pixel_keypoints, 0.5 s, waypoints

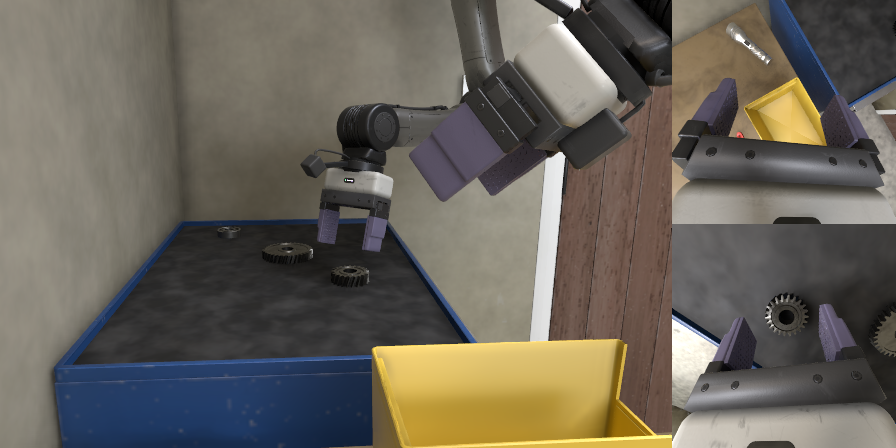R 20 23 856, -17 99 -2, -82 -13 55, 71. L 94 -40 399, -67 57 48, 54 -8 84, 94. Base. Camera 290, 0 -97 -23

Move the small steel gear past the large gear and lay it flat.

R525429504537551507489537503 L782233500 B500500500
